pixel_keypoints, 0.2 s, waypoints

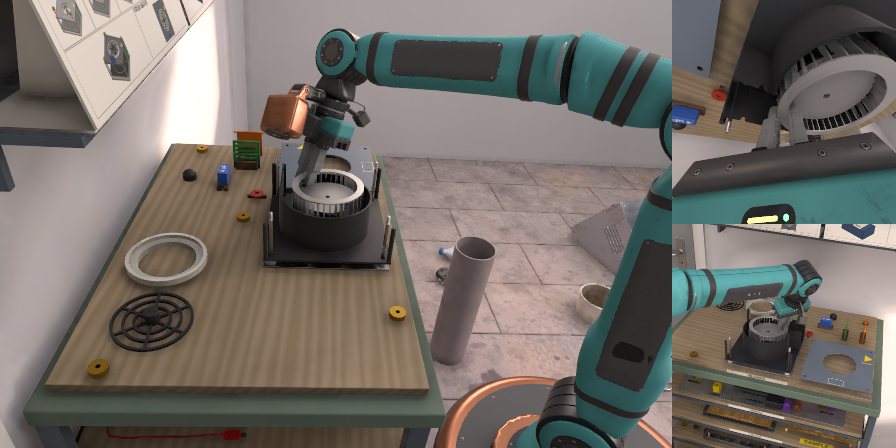R -57 -89 922, -33 91 26, 73 42 -54, 12. Camera 560, 7 -83 -56

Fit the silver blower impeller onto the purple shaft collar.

R491337500464424499474433502
